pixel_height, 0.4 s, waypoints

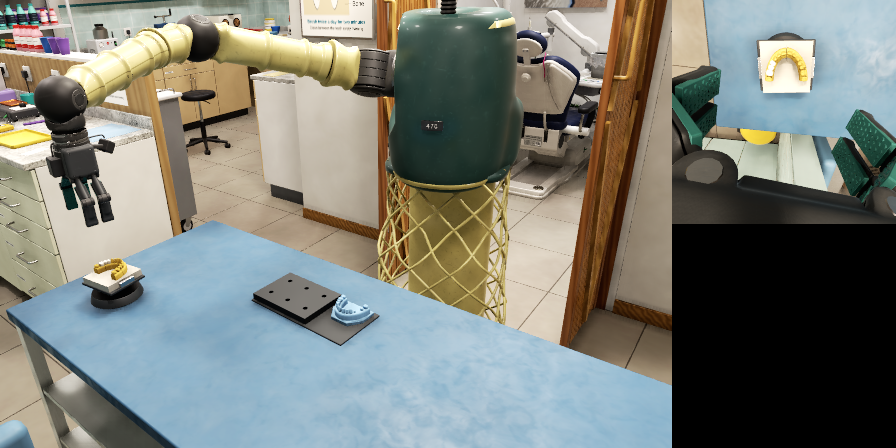R -515 411 985, 0 100 -1, 66 -1 -75, 112. Camera 611, -2 42 91, 100 4 0

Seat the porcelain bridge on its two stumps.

done
